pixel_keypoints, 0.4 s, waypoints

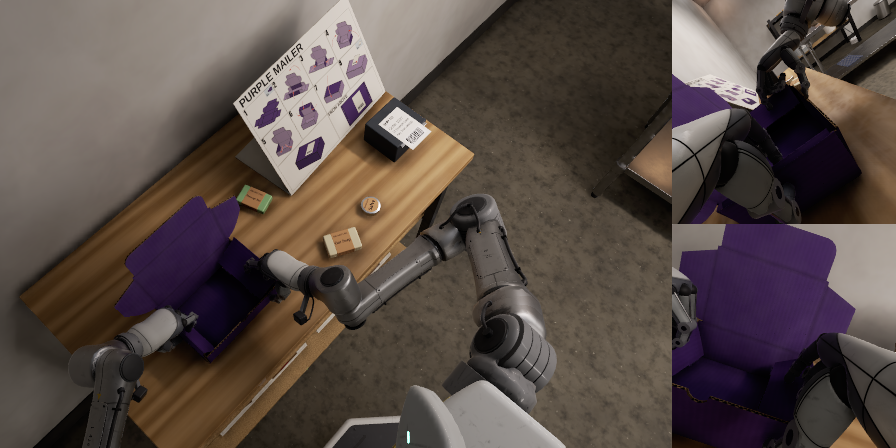R -171 137 1305, -47 40 78, -64 -77 0, 45, tips 12 9 132, 16 93 134, 7 47 80, -11 43 71. L -333 241 1265, 14 25 96, -64 76 -11, 5, tips 17 -35 122, 19 -65 122, 7 -47 72, -11 -44 64. Base. Camera 1303, 2 -43 -90

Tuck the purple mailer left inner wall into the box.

R445561506432604505416574505t500501501i499501500m500500500r500500503 L326656501346667501352657501t503473490i504522490m500500499r500499499 B500500500
